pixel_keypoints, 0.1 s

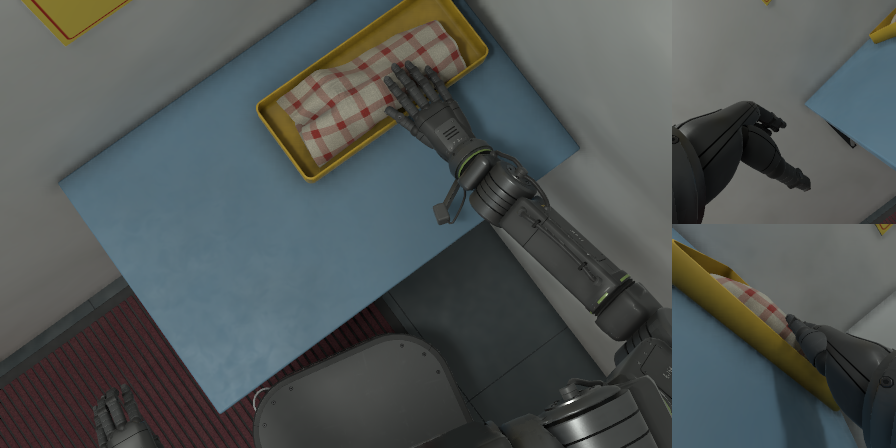R 120 -152 1314, -25 -25 94, -51 -78 -35, 25, tips 46 87 63, 23 122 80, 3 129 86, -15 122 81, -33 103 72. L -265 257 1184, -25 -27 93, 43 83 36, 74, tips 13 5 105, 17 -80 107, 3 -83 105, -11 -83 102, -23 -82 89. Base. Camera 1296, -1 -12 -99

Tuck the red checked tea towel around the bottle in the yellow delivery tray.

R611370500588368500576335501t500500499i500500498m500500500r500499501l500500499 L307852500321826501284743499t500500500i500498499m500500500r500501500l500500500 B500500500
